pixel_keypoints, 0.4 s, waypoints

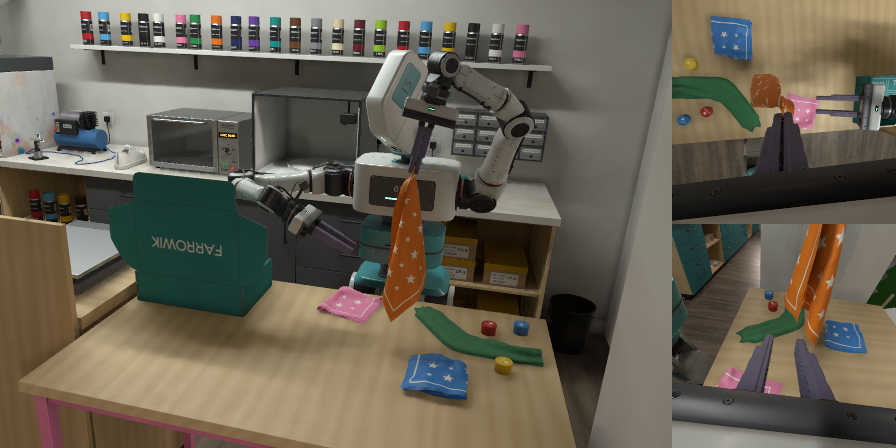R 37 66 1489, 85 52 -7, -26 30 -92, 31. L 195 -139 1359, -24 94 25, -97 -26 3, 2. Base. Camera 747, 4 -95 -32

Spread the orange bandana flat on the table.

R479502503517530502513540502 L590347498573415499578418496 B500500500
